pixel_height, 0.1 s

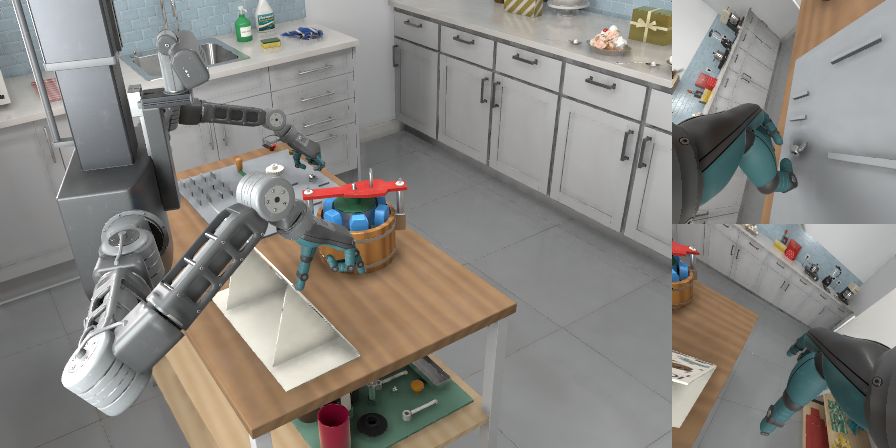R -47 690 980, 0 100 0, 94 0 35, 72, tips 15 -12 123, 16 105 124, 7 44 75, -10 40 66. L -143 995 2037, 6 95 31, -95 -5 31, 14, tips 18 -26 106, 17 -67 108, 6 -43 74, -10 -40 66. Base. Camera 1035, -3 51 86, 100 6 0

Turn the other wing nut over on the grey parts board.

R330275345500500500499t500500500i500500500m500500500r500500499 L310169039493511498500t500500500i500500500m500500500r500500499 B500500500
